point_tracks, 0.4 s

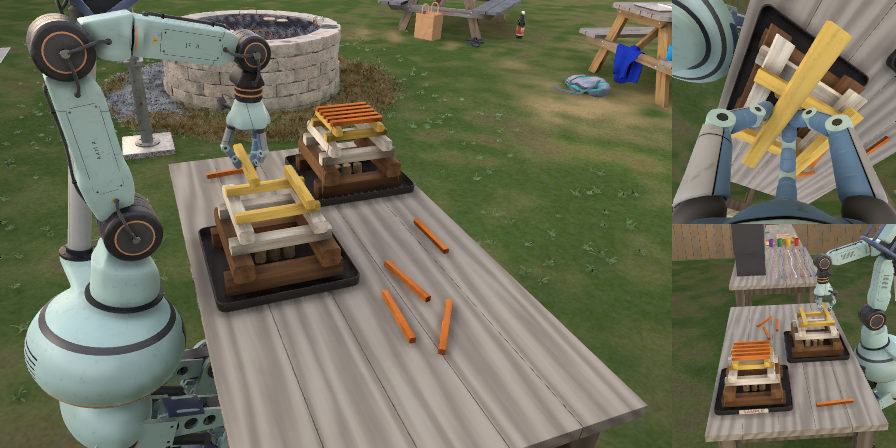R -201 -142 1234, -9 86 51, 94 -10 33, 15, tips 0 -22 146, 6 11 142, -6 11 142. Base. Camera 763, 2 -86 -52
0: (247.5, 110.9, 1.173)
1: (239.7, 161.8, 1.228)
2: (255.0, 160.8, 1.239)
3: (0.000, -0.022, 0.146)
4: (0.006, 0.011, 0.142)
5: (-0.006, 0.011, 0.142)
base: (0.000, 0.000, 0.000)

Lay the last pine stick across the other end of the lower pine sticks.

0: (245.5, 126.0, 1.134)
1: (240.8, 177.8, 1.190)
2: (249.7, 177.2, 1.197)
3: (0.000, -0.007, 0.140)
4: (0.002, 0.001, 0.138)
5: (-0.002, 0.001, 0.138)
